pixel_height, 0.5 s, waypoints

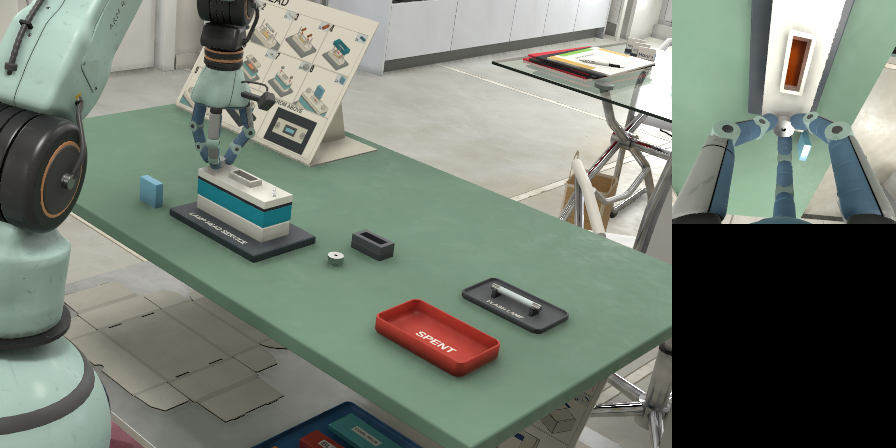R -132 547 1486, 0 100 0, -90 0 -43, 18, tips 0 -17 146, 15 9 147, -15 10 146. Base. Camera 629, 4 40 92, 99 -10 0

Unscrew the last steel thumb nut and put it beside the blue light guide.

R217155082500421500485t500510496i488491493m512493494 B500500500
